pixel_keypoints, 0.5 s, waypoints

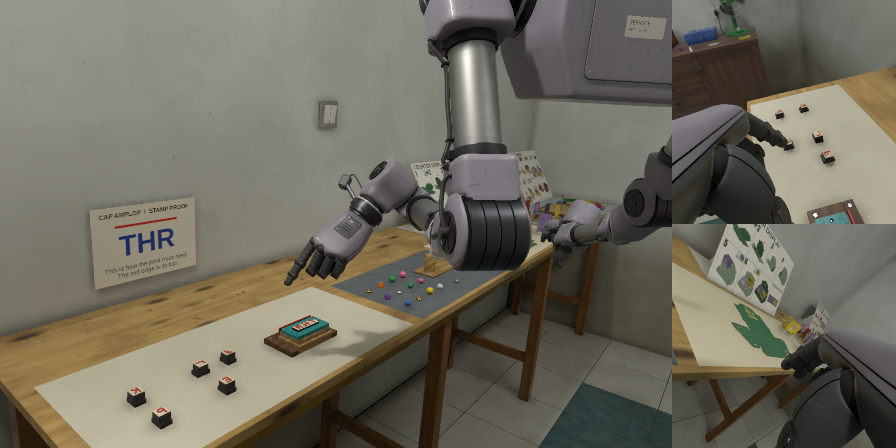R 637 79 1436, 13 80 58, 5 -59 80, 96, tips 15 -12 123, 26 105 124, 5 106 125, -16 106 122, -40 102 103. L -43 93 907, -37 80 47, 56 -21 80, 70, tips 15 11 123, 26 -104 125, 5 -44 74, -11 -40 66, -27 -38 59. Base. Camera 478, 5 -97 -24

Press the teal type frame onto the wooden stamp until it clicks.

R720489500720558500708520500 L500493495489561493462581497t499499500i500499500m500500500r500500500l500500500 B500500500
